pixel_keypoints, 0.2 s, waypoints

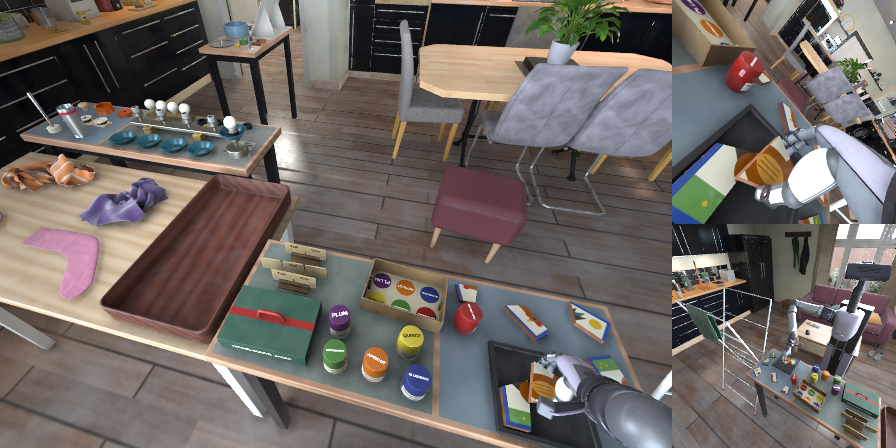R 392 297 547, 0 70 71, 35 -67 66, 53, tips 13 8 105, 20 77 106, 5 71 105, -9 36 47. Base. Camera 1500, 0 -70 -71

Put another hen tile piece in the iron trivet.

R748705514713766520707717504t500513499i500497500m500491499r500500500 B500500500
